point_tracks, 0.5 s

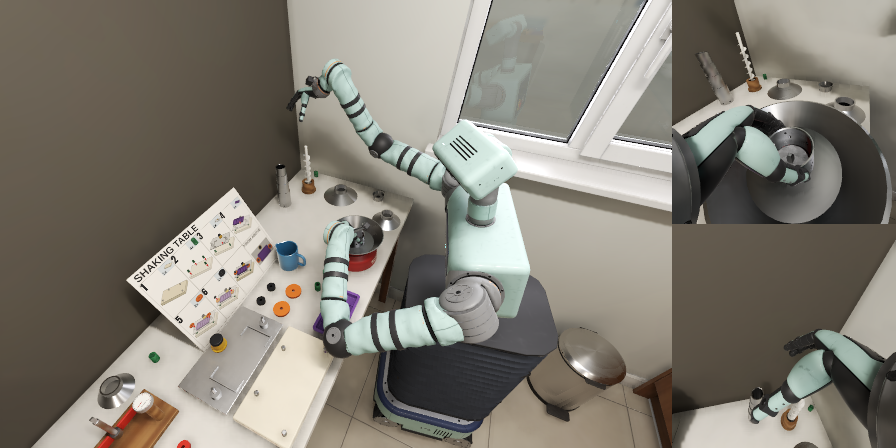R -141 -385 1085, -50 77 40, -48 -62 61, 81, tips 13 -10 103, 18 89 104, 3 90 105. L 69 41 1109, 53 43 73, 43 61 -67, 55, tips 13 -5 105, 18 -72 105, 3 -73 105. Base. Camera 898, 0 -73 -69
0: (310.3, 79.0, 1.038)
1: (300.3, 118.1, 1.054)
2: (288.6, 106.3, 1.116)
3: (0.013, -0.010, 0.103)
4: (0.018, 0.089, 0.104)
5: (0.003, 0.090, 0.105)
10: (336.7, 220.0, 1.021)
11: (359.6, 241.5, 1.084)
12: (349.7, 228.0, 1.134)
13: (0.013, -0.005, 0.105)
14: (0.018, -0.072, 0.105)
15: (0.003, -0.073, 0.105)
base: (0.000, 0.000, 0.000)

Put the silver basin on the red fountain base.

0: (310.4, 79.0, 1.038)
1: (300.3, 118.1, 1.054)
2: (288.6, 106.3, 1.116)
10: (336.5, 222.3, 1.028)
11: (358.3, 242.2, 1.096)
12: (350.4, 231.4, 1.136)
13: (0.016, -0.036, 0.100)
14: (0.017, -0.051, 0.102)
15: (0.003, -0.060, 0.103)
